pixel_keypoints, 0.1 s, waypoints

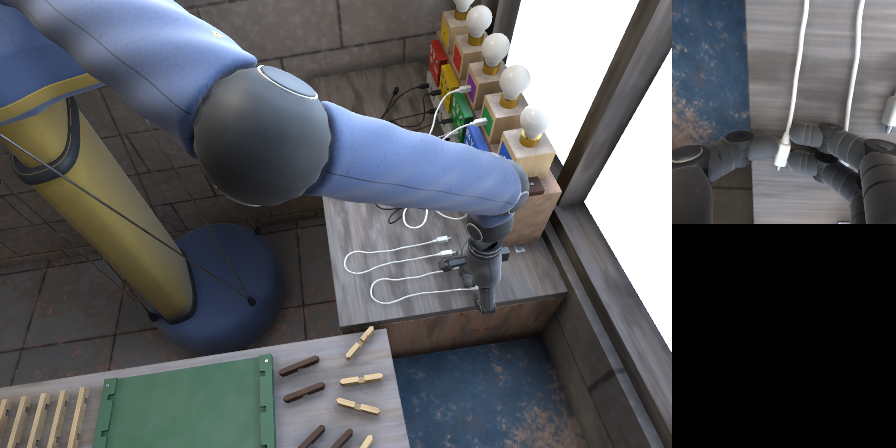R 307 144 972, 17 57 81, -10 -80 59, 8, tips 0 -16 159, 15 14 160, -15 14 161. Camera 1683, -10 -58 -81

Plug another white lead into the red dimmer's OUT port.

R643557502640603504636590500t500502500i500497501m500496500
